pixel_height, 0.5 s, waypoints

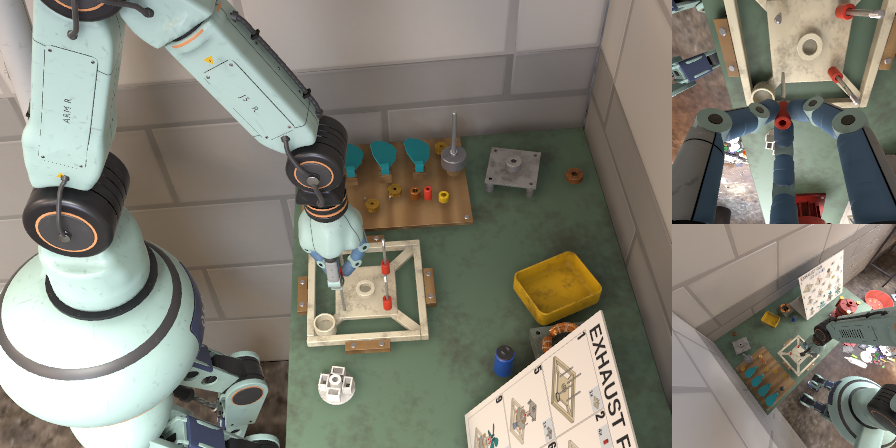R -93 929 680, 0 100 -1, 85 -1 -53, 8, tips 0 -13 146, 10 5 146, -10 6 146. Base. Camera 1035, -8 77 64, 99 10 0

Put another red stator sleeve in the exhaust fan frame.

R339283076500500500492t500513493i488489491m511490492
